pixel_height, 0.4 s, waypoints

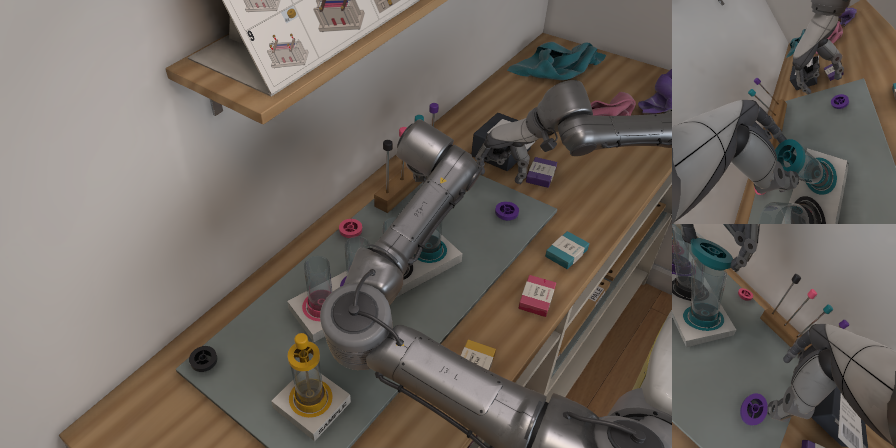R 308 949 1125, 0 100 0, -87 0 49, 45, tips 12 9 134, 16 93 136, 7 47 80, -11 43 71. L 141 890 997, 0 100 0, -17 0 -99, 32, tips 13 -16 134, 16 -79 135, 7 -49 68, -11 -47 60. Base. Camera 1084, -4 69 72, 100 6 0

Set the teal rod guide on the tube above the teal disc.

R499173135t500500500i500500500m500500500r500500499 L431198183500500500485t500484498i502516497m500501501r500500500 B500500500
